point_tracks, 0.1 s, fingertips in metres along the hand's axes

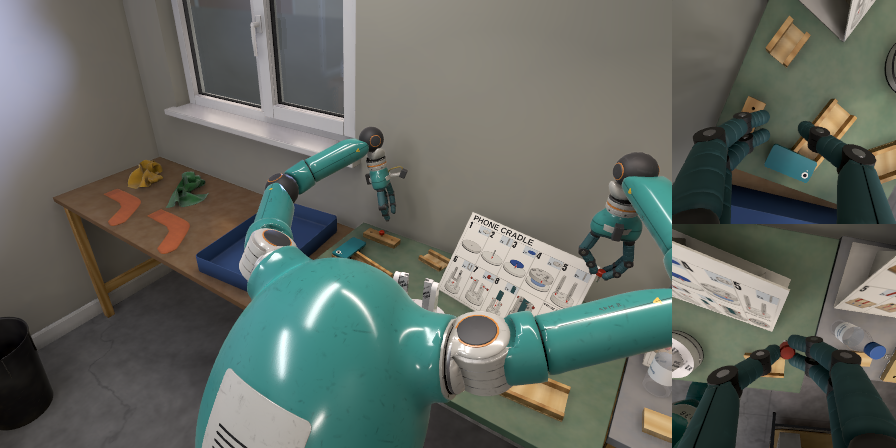R 576 98 990, 2 85 53, 90 21 -38, 7, tips 0 -12 145, 12 12 146, -12 12 147. L 160 -35 1398, 25 89 38, -26 44 -86, 31, tips 0 24 146, 12 -24 147, -12 -23 146. Base. Camera 855, -2 -85 -52
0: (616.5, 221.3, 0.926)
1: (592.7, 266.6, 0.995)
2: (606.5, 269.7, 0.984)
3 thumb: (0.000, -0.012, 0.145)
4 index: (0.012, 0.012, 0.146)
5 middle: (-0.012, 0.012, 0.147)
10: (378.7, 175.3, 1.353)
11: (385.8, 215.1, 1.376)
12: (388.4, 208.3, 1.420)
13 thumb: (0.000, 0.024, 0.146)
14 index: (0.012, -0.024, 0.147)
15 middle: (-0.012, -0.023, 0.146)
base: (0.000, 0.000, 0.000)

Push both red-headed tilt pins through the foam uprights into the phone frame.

0: (616.6, 221.4, 0.926)
1: (594.5, 267.2, 0.993)
2: (604.8, 269.5, 0.986)
3 thumb: (0.000, 0.003, 0.139)
4 index: (0.012, 0.001, 0.142)
5 middle: (-0.012, 0.000, 0.142)
10: (380.7, 180.2, 1.396)
11: (382.6, 218.4, 1.431)
12: (384.4, 211.0, 1.474)
